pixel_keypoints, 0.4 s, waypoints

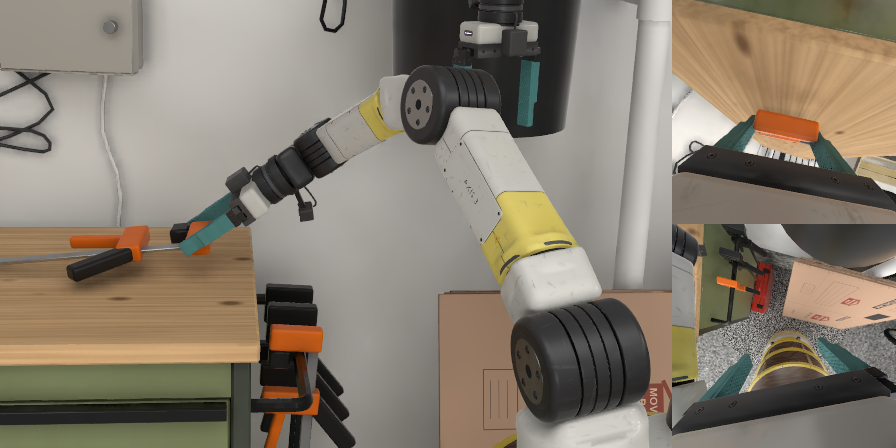R 232 -152 1651, -2 96 27, 85 -12 51, 110. L -233 19 1826, -82 53 22, -2 36 -93, 86. Camera 1566, 3 -96 -27

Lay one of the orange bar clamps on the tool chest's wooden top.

R661223500 L415495507347558510360530506
